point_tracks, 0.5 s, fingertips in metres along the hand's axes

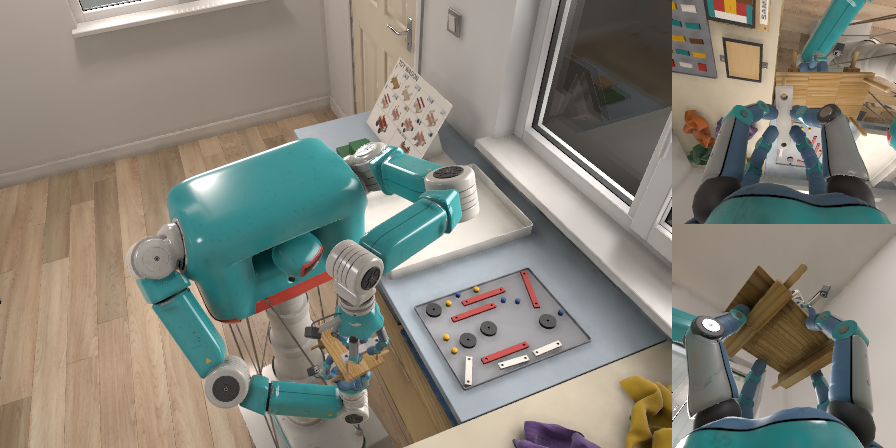R 26 256 1046, -7 -73 -68, 48 57 -67, 93, tips 0 -53 123, 39 0 123, 0 53 123, -41 0 124. L 46 227 954, 8 75 66, -96 -13 26, 22, tips 0 17 122, 17 0 122, 0 -18 122, -17 0 122. Base. Camera 1203, -6 -73 -68
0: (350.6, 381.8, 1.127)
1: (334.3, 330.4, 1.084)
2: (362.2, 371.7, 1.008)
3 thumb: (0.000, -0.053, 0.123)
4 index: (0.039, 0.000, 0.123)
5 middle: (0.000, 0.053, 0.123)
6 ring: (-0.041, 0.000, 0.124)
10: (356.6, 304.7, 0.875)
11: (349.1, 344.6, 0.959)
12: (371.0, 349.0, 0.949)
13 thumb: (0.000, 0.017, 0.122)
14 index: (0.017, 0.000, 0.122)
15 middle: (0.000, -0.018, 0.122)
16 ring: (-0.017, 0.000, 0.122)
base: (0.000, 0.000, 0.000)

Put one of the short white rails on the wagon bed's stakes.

0: (350.6, 381.7, 1.127)
1: (336.0, 332.8, 1.079)
2: (360.3, 368.8, 1.013)
3 thumb: (0.000, -0.012, 0.112)
4 index: (-0.010, 0.001, 0.093)
5 middle: (0.000, -0.002, 0.103)
6 ring: (0.009, 0.002, 0.095)
10: (356.8, 309.7, 0.884)
11: (353.1, 349.5, 0.967)
12: (367.1, 352.4, 0.960)
13 thumb: (0.000, 0.010, 0.118)
14 index: (0.006, 0.001, 0.117)
15 middle: (0.000, -0.009, 0.118)
16 ring: (-0.008, 0.001, 0.118)
